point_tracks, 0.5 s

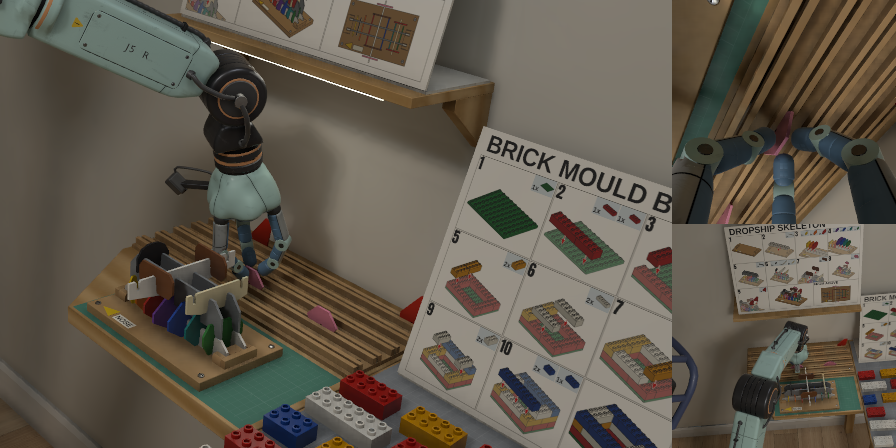R -111 53 1190, 6 85 53, 70 -41 58, 16, tips 0 -17 147, 14 8 146, -13 8 146. Base. Camera 1322, 10 -92 -39
0: (241.1, 183.8, 1.126)
1: (240.8, 268.9, 1.179)
2: (261.3, 257.1, 1.200)
3: (0.000, -0.017, 0.147)
4: (0.014, 0.008, 0.146)
5: (-0.013, 0.008, 0.146)
base: (0.000, 0.000, 0.000)

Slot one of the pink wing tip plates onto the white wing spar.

0: (241.3, 185.0, 1.127)
1: (243.1, 268.7, 1.183)
2: (258.8, 259.7, 1.199)
3: (0.000, -0.012, 0.147)
4: (0.011, 0.006, 0.146)
5: (-0.009, 0.006, 0.146)
